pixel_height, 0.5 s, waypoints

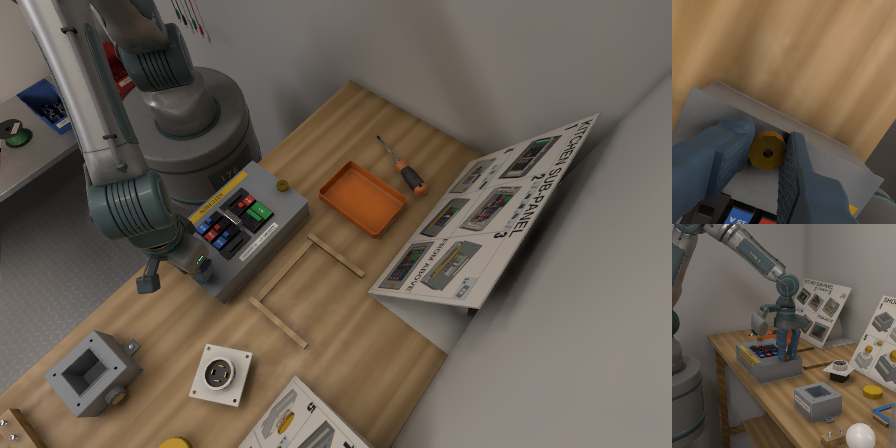R -278 630 233, -10 99 4, -89 -11 45, 23. Base. Camera 713, 0 89 45, 100 1 0

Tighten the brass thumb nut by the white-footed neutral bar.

R195262082500627500477 B500500500
